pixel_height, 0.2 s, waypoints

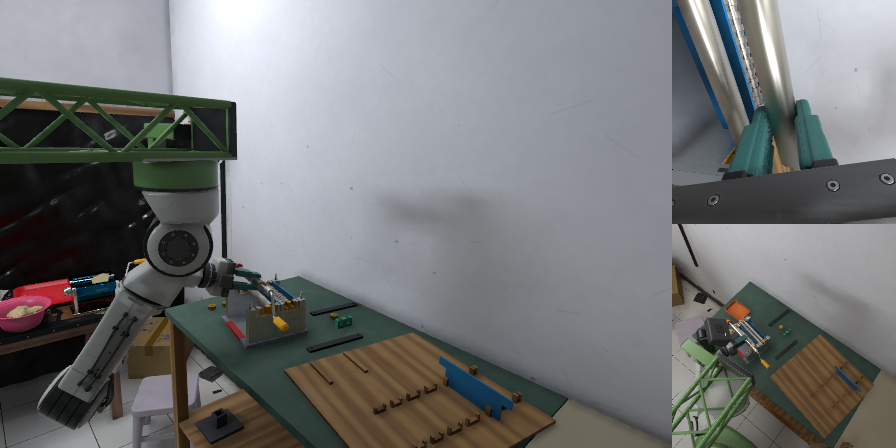R -216 403 1082, 81 28 51, 23 -96 16, 24. Base. Camera 569, 1 21 98, 100 -4 0

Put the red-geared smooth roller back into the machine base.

R253289138501500500476 B500500500
